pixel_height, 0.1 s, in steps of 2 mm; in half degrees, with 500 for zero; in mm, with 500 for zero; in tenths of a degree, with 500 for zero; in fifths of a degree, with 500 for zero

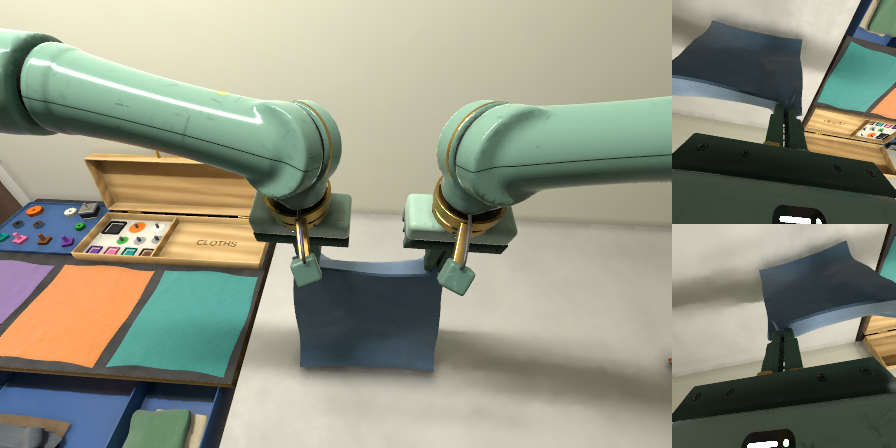R 137 340 288, 2 97 25, -100 0 9, 4. L -37 344 302, 2 97 25, -100 0 9, 4. Base. Head 9 43. Camera 1466, 0 68 73, 100 0 0

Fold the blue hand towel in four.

R439266572496500500499 L306260570496500500499 B500500500
